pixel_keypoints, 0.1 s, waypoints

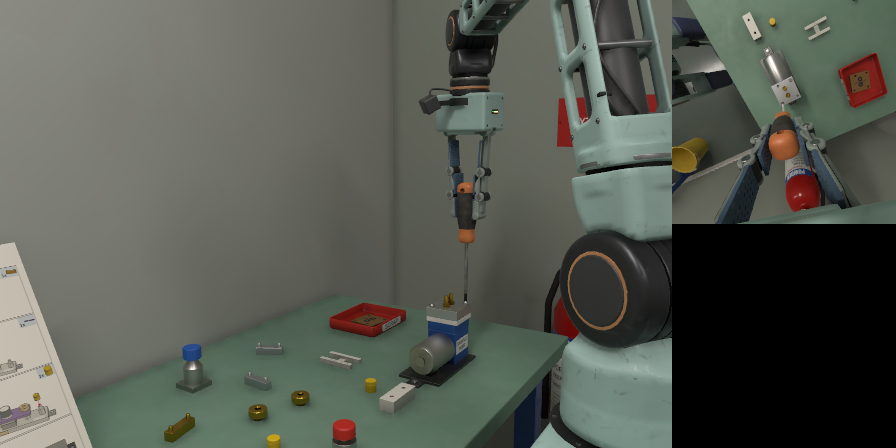R 221 -32 998, 2 99 16, -68 -10 72, 30. Base. Camera 402, -2 -99 -16

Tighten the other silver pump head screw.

R632365500640475501622472499 B500501500
